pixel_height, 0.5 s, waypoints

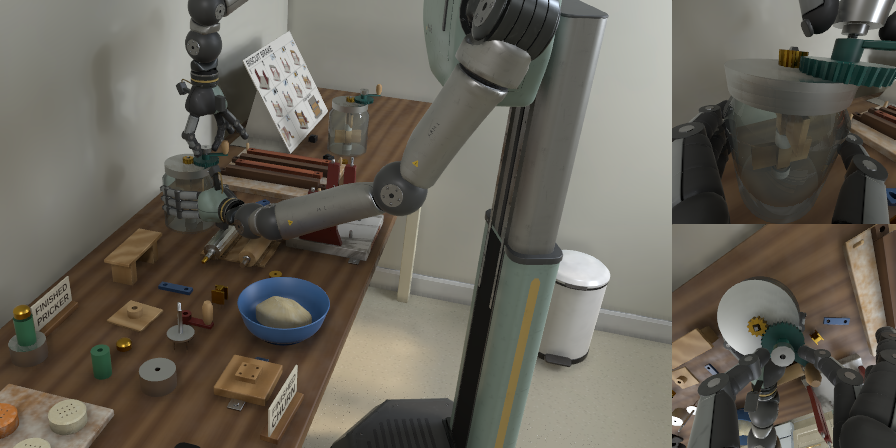R -258 599 1470, 0 100 1, 62 -1 78, 32, tips 0 -26 145, 23 98 132, 0 24 147, -23 99 132. L -294 706 1455, -68 9 72, 73 -1 69, 114, tips 0 67 146, 23 -64 147, 0 -64 147, -23 -64 147. Base. Camera 792, 3 47 88, 100 -6 0

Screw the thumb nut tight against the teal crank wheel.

R205145195500389499501t500500500i500503497m500500500r500503498 L191191086500500500485t500476503i500513503m500513503r500514503 B500500500
